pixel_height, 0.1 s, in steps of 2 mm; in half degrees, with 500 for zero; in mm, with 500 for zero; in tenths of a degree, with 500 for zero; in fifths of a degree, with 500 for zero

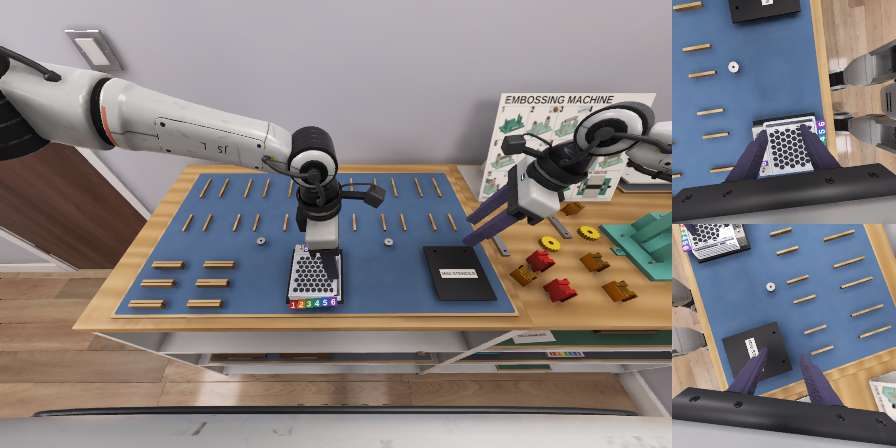R 310 398 317, -23 97 11, 45 0 90, 60. L -7 426 254, 9 100 0, 0 0 -100, 60. Base. Head 0 50. Camera 1353, 0 77 64, 100 0 0

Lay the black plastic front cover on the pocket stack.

R484237474500483501500 L355258464500500494500 B500500500 E501500
